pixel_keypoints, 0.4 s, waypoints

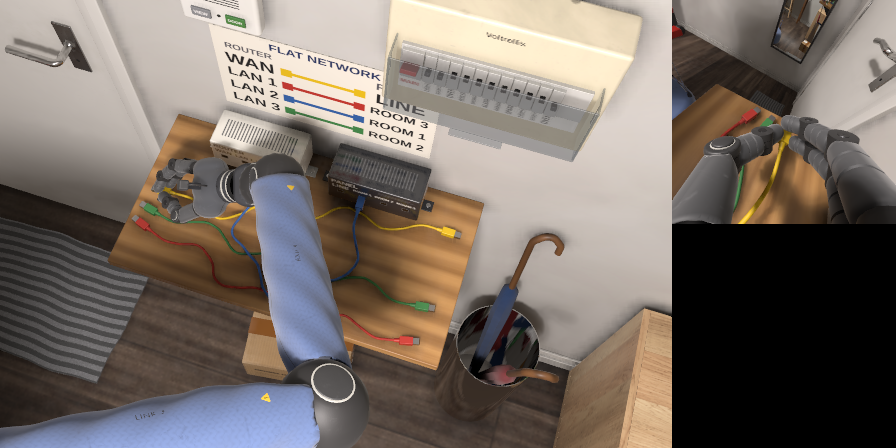R -331 -65 1517, -76 2 64, 4 -100 7, 0, tips 0 -12 176, 15 5 175, -15 17 179. Base. Camera 1432, 0 -40 -91

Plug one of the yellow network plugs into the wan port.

R365463480333453490336442489t500511495i500496498m500485494
